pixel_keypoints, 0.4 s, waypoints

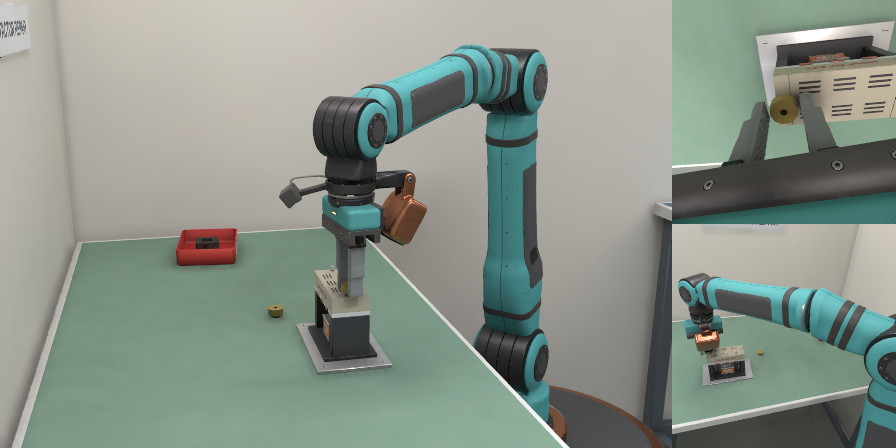R 20 85 1146, 0 97 25, -34 -24 91, 32. Camera 1359, 0 -97 -26

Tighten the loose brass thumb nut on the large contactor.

R513467500515591513510584487
